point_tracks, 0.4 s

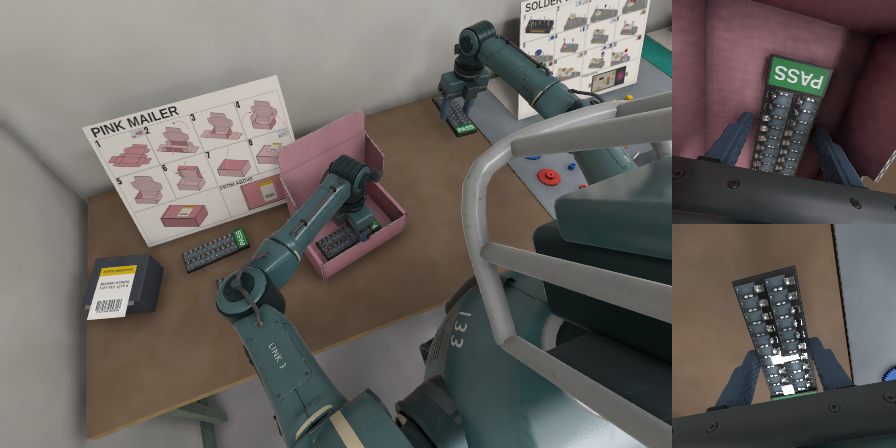R 321 -301 986, 4 53 85, 96 -27 12, 55. L 36 17 876, 5 54 84, 55 68 -48, 68. Base. Camera 1572, -5 -53 -85
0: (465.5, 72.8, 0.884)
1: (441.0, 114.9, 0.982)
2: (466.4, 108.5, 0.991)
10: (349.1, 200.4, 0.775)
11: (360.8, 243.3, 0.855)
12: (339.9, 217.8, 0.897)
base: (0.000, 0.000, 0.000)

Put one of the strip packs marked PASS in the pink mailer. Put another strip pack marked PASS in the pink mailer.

0: (466.5, 69.7, 0.866)
1: (444.4, 113.8, 0.961)
2: (464.1, 105.7, 0.974)
10: (348.5, 195.2, 0.755)
11: (360.4, 239.6, 0.835)
12: (339.1, 213.7, 0.877)
